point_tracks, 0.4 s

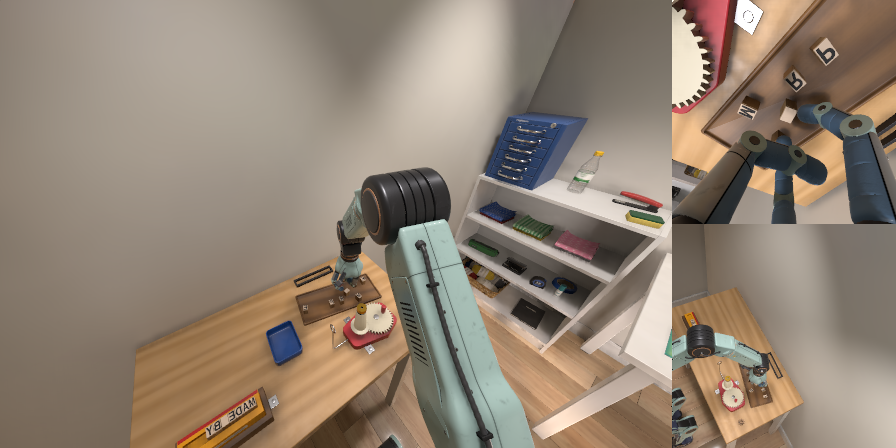R 44 228 814, 0 82 57, -61 -45 65, 36, tips 0 29 102, 21 12 147, -21 12 147. Base. Camera 707, 0 -82 -57
0: (348.3, 261.9, 0.745)
1: (352.3, 290.7, 0.796)
2: (342.4, 280.9, 0.832)
3: (0.000, 0.029, 0.102)
4: (0.021, 0.012, 0.147)
5: (-0.021, 0.012, 0.147)
base: (0.000, 0.000, 0.000)

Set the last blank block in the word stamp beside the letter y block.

0: (348.8, 267.0, 0.754)
1: (352.8, 295.2, 0.805)
2: (342.9, 285.3, 0.841)
4: (0.022, 0.013, 0.147)
5: (-0.022, 0.012, 0.147)
